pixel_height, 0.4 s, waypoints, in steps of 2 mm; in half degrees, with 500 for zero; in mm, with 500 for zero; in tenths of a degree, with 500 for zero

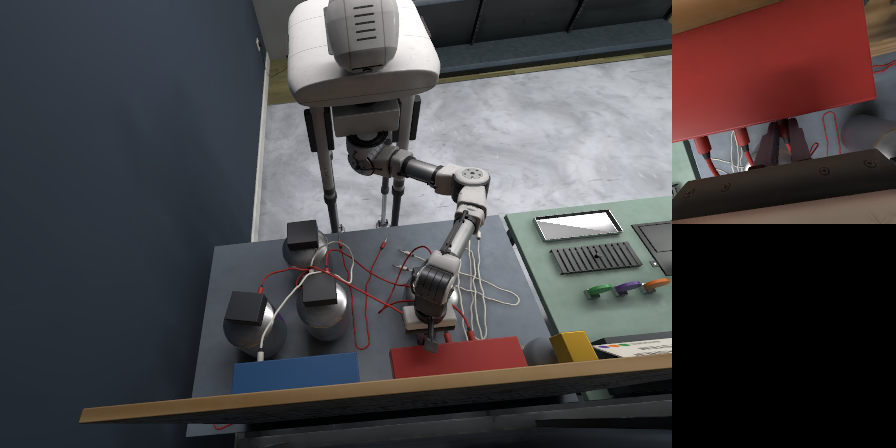R 148 834 179, 2 96 -26, -100 0 -7, 15. Base. Camera 1910, -8 84 54, 100 9 0

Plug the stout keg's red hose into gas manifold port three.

R424339538498500500515 B500500500
